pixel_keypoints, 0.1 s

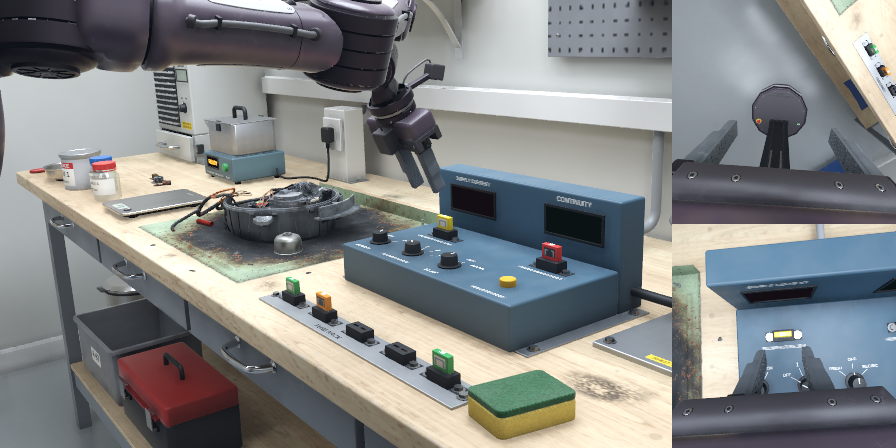R 139 -66 1230, 41 80 44, 53 18 -83, 42. L -391 -209 1038, 6 97 25, 97 0 -23, 110. Camera 1312, -6 -97 -25

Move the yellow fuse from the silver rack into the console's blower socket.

R544326486562423487586431487 L188128500
